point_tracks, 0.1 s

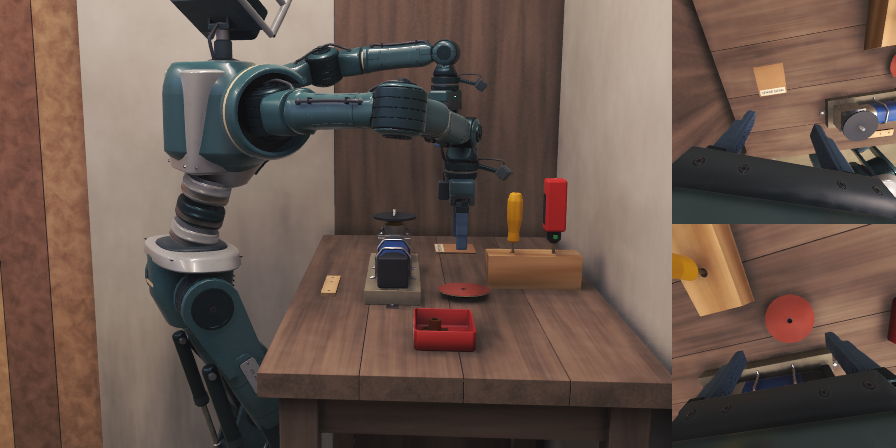R 247 26 1648, 0 98 20, -9 20 -98, 110. L 264 -202 1999, 1 98 18, -45 16 -88, 78. Base. Camera 448, 0 -98 -18
0: (460.3, 176.5, 1.624)
1: (456.9, 229.4, 1.711)
2: (460.8, 243.1, 1.585)
10: (444.6, 89.4, 1.978)
11: (437.1, 141.0, 1.956)
12: (450.4, 138.1, 2.042)
base: (0.000, 0.000, 0.000)

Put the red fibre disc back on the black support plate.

0: (464.4, 199.5, 1.620)
1: (461.1, 251.5, 1.707)
2: (465.4, 266.9, 1.580)
10: (444.6, 89.5, 1.978)
11: (437.1, 141.1, 1.956)
12: (450.4, 138.1, 2.042)
